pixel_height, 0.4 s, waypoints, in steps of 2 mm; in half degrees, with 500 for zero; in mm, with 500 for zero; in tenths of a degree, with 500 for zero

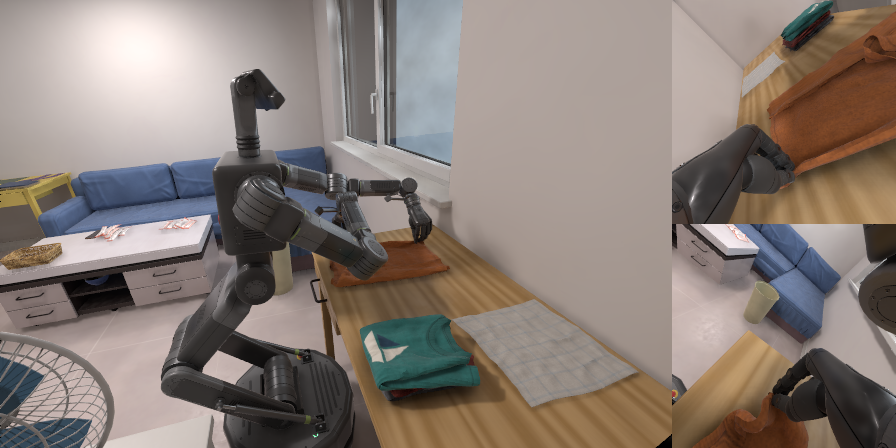R -26 548 1138, 0 100 0, -24 0 97, 0, tips 17 38 125, 23 50 126, 9 51 127, -13 47 122, -28 49 109. L 293 570 1133, 1 100 -3, -28 3 96, 0, tips 15 -39 126, 22 -51 126, 5 -47 126, -13 -47 122, -28 -49 109. Base. Camera 1362, -3 39 92, 100 7 0

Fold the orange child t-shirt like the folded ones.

R339235418500500500501t502533484i497483492m497488493r500500500l500500500 L417238400500501500500t504464483i497519491m500509495r500500500l500500500 B500500500
